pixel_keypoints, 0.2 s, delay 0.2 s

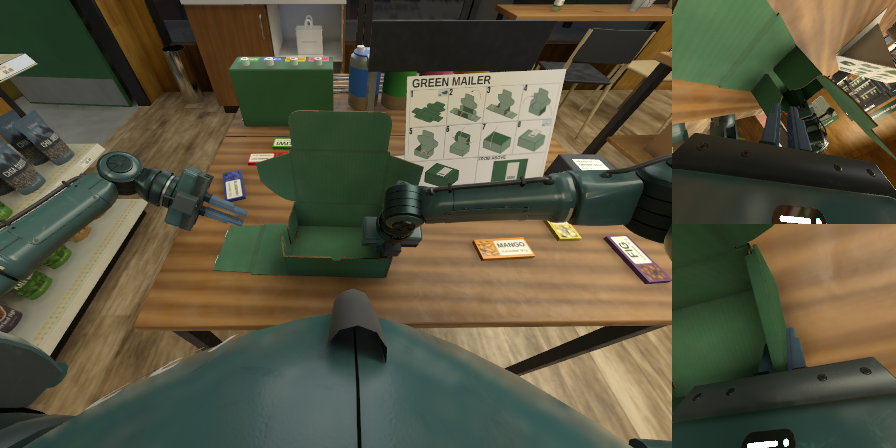R 109 53 601, 1 38 92, 100 3 -2, 9. L -202 -15 537, 86 36 37, 45 -87 -19, 11. Base. Head 3 50. Camera 516, 0 -64 -77

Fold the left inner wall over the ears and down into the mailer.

R556506509542533508550534508 L333447487398480500391496511 B500500500 E500500
